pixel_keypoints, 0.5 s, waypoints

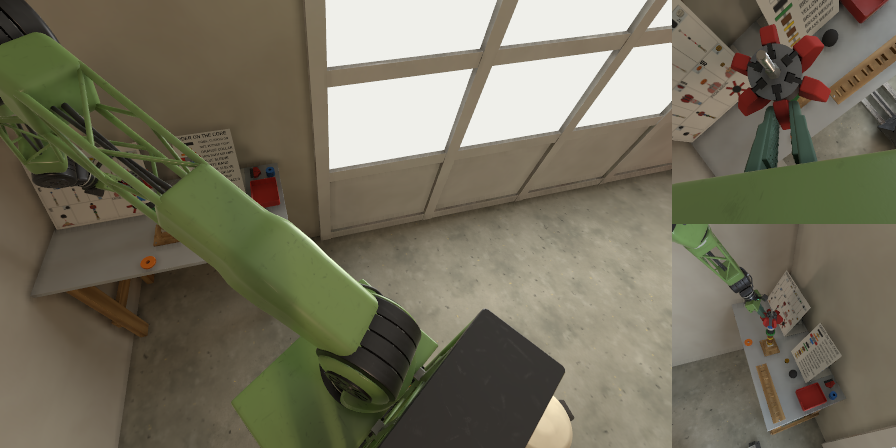R -698 -116 1033, 11 13 99, 98 18 -13, 15. Base. Camera 1066, 0 -60 -80

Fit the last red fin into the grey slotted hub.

R260433501284446501298449500 B500500500
